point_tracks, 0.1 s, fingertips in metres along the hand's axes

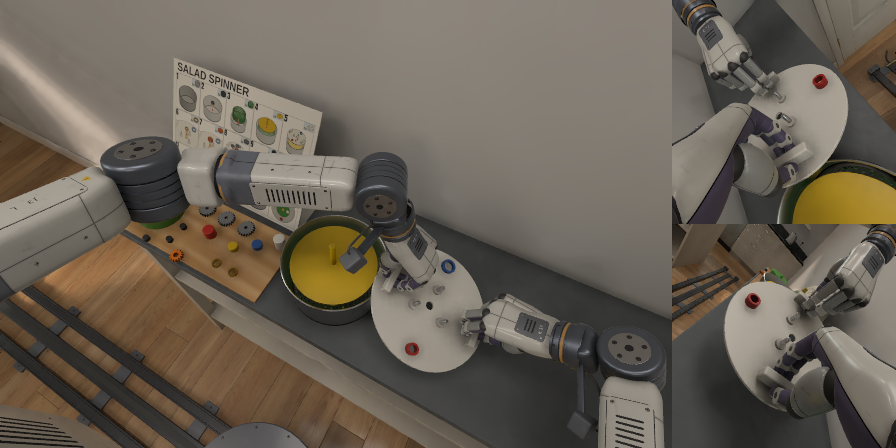R 249 193 643, -22 30 93, -84 -55 -2, 8, tips 15 35 124, 23 58 125, 7 57 125, -10 42 56, -22 41 51. L 104 94 641, -19 39 90, -85 -53 5, 8, tips 16 -34 123, 23 -57 125, 7 -57 125, -10 -42 56, -22 -42 51. Base. Camera 753, -2 -55 -83
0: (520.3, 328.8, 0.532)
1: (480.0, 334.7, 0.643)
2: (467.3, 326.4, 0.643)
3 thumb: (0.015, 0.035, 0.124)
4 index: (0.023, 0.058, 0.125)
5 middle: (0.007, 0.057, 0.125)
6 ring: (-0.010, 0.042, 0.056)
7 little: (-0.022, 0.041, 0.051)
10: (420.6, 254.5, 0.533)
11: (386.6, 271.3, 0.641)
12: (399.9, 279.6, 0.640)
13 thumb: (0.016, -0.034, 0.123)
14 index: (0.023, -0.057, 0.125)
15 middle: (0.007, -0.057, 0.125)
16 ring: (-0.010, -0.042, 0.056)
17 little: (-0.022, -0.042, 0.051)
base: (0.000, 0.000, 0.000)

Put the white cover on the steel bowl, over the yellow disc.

0: (520.6, 325.1, 0.524)
1: (479.6, 331.9, 0.635)
2: (470.1, 325.8, 0.635)
3 thumb: (0.017, 0.056, 0.116)
4 index: (0.021, 0.047, 0.121)
5 middle: (0.006, 0.046, 0.120)
6 ring: (-0.010, 0.043, 0.056)
7 little: (-0.022, 0.042, 0.050)
10: (416.7, 250.0, 0.530)
11: (386.9, 270.5, 0.638)
12: (396.6, 276.4, 0.637)
13 thumb: (0.018, -0.051, 0.117)
14 index: (0.021, -0.046, 0.121)
15 middle: (0.006, -0.047, 0.120)
16 ring: (-0.010, -0.041, 0.057)
17 little: (-0.021, -0.042, 0.051)
